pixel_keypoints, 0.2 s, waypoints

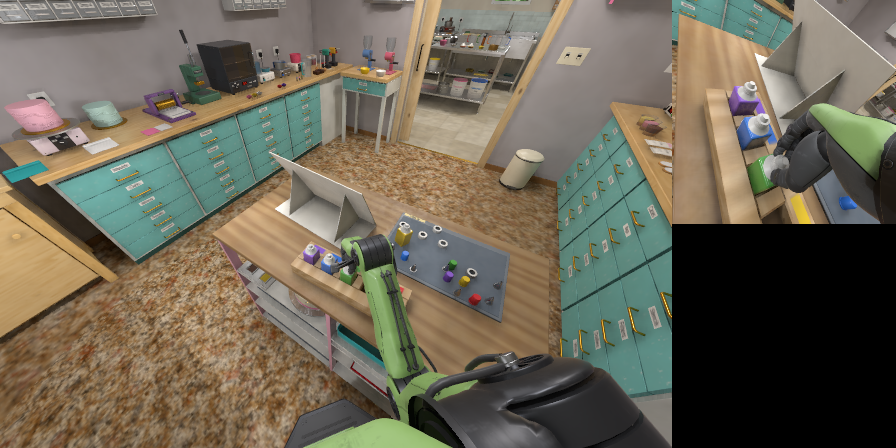R 40 125 680, 0 70 72, -21 -70 68, 15, tips 15 28 124, 24 58 125, 6 58 125, -10 43 56. Base. Head -17 46. Camera 685, 0 -70 -72

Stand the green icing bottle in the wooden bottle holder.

R514523502513564509512556494t502517495i498492497m499491496r500500500 B500500500
